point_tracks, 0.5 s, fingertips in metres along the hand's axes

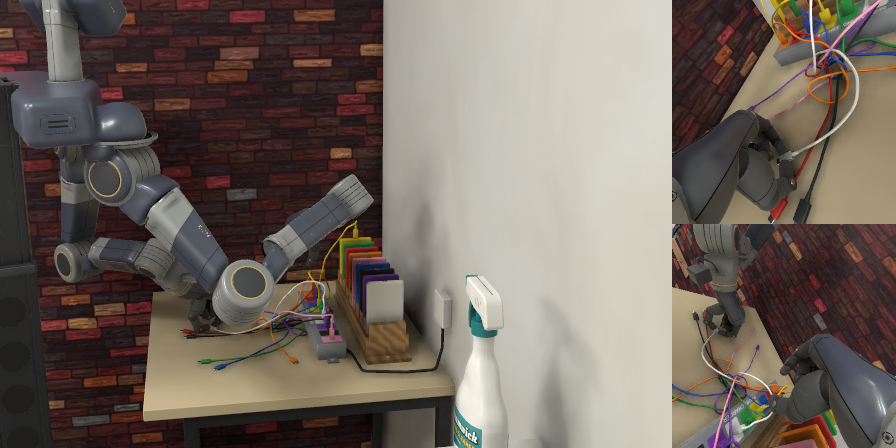R -70 67 1866, -4 79 61, -69 -47 56, 17, tips 15 24 125, 15 69 125, 6 44 74, -10 40 66, -21 39 59. L -278 235 1988, 6 94 33, -59 30 -75, 2, tips 18 -34 106, 19 -57 108, 7 -44 72, -10 -40 64, -21 -39 58. Base. Camera 739, -1 -97 -26
0: (302.2, 209.1, 1.792)
1: (307.4, 259.5, 1.856)
2: (295.5, 250.8, 1.877)
3 thumb: (0.015, 0.024, 0.125)
4 index: (0.015, 0.069, 0.125)
5 middle: (0.006, 0.044, 0.074)
6 ring: (-0.010, 0.040, 0.066)
7 little: (-0.021, 0.039, 0.059)
10: (203.5, 279.3, 1.948)
11: (206.2, 331.1, 1.980)
12: (213.0, 327.3, 1.996)
13 thumb: (0.018, -0.034, 0.106)
14 index: (0.019, -0.057, 0.108)
15 middle: (0.007, -0.044, 0.072)
16 ring: (-0.010, -0.040, 0.064)
17 little: (-0.021, -0.039, 0.058)
base: (0.000, 0.000, 0.000)

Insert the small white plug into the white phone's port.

0: (302.5, 209.1, 1.792)
1: (307.7, 259.5, 1.856)
2: (295.8, 250.7, 1.876)
4 index: (0.015, 0.069, 0.126)
5 middle: (0.006, 0.043, 0.075)
6 ring: (-0.010, 0.041, 0.066)
7 little: (-0.021, 0.039, 0.060)
10: (203.5, 269.2, 1.945)
11: (206.5, 321.1, 1.977)
12: (212.8, 317.6, 1.992)
13 thumb: (0.018, -0.038, 0.104)
14 index: (0.019, -0.052, 0.105)
15 middle: (0.007, -0.044, 0.066)
16 ring: (-0.010, -0.040, 0.058)
17 little: (-0.021, -0.040, 0.053)
